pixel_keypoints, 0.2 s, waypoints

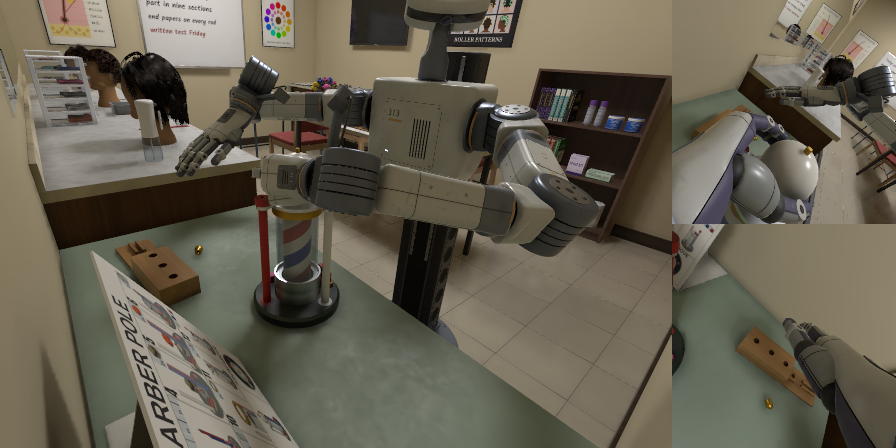R -240 -116 779, -5 90 44, -66 30 -69, 29, tips 55 104 74, 27 143 97, 4 153 102, -18 144 98, -40 123 85. L -69 -91 607, 10 -9 99, 99 9 -9, 75, tips 16 -2 124, 24 -92 125, 7 -92 125, -10 -42 56, -22 -42 51. Base. Camera 470, 5 -90 -44

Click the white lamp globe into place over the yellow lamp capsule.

R388340500402419497385425503t501500499i500500500m500500500r500500500 L441376468491395473429388476t499507500i500493500m500493500r500501504l501503505
